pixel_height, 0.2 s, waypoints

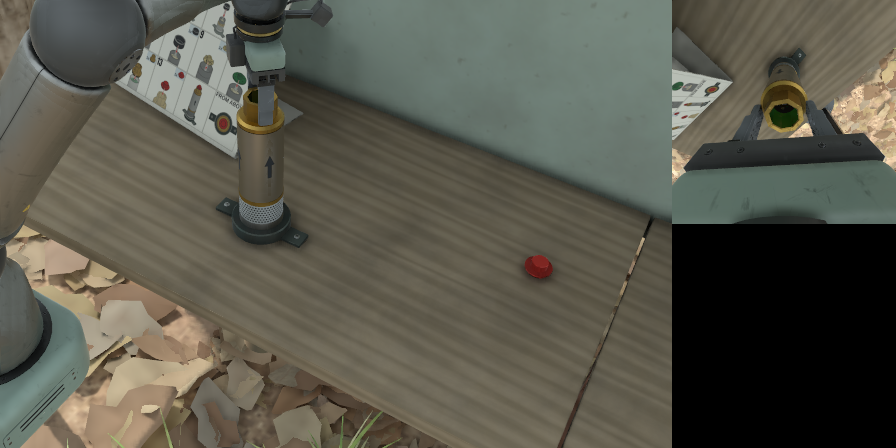R -70 712 955, 0 100 0, 29 0 -96, 61. Base. Camera 967, 4 71 70, 100 -6 0

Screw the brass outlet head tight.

R259101256500446500500 B500500500
